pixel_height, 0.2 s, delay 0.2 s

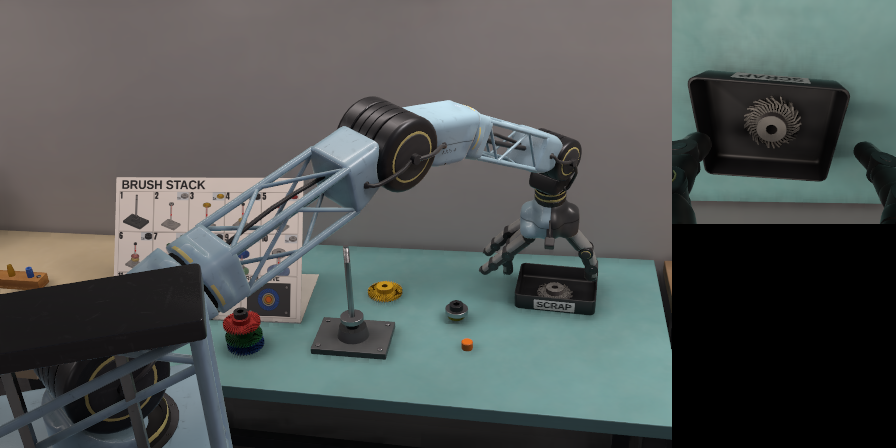R 364 906 1453, 5 99 15, -96 1 28, 142, tips 0 -84 176, 30 125 157, 0 81 178, -30 124 157. Camera 975, -4 47 88, 100 8 0

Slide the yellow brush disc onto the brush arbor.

R516265074497490501474t500512499i500500500m500484499r500501500
